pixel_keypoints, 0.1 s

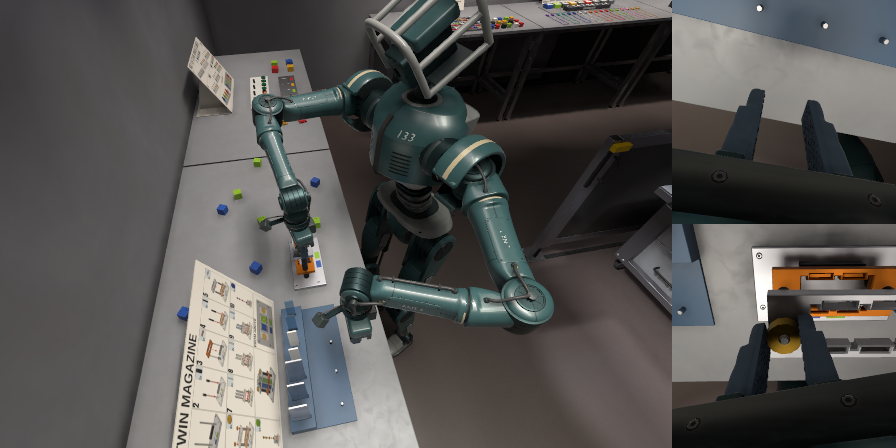R -99 78 965, 3 66 75, -40 -68 62, 24. L 45 263 803, 1 67 74, -19 -73 66, 32. Base. Camera 919, -1 -67 -74

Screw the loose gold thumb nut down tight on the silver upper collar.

R461498500467544503464531497 L519623500 B500500500
